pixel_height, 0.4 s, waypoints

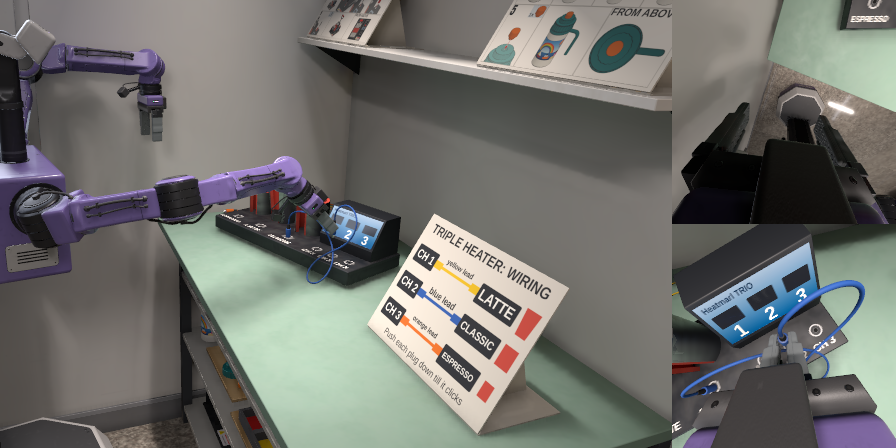R 21 552 1597, 60 74 30, 43 2 -90, 13. L -547 395 1913, 0 100 0, 58 0 -82, 94. Base. Camera 688, 2 32 95, 100 -6 0

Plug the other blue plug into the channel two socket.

R329237104499499498487 L150133293
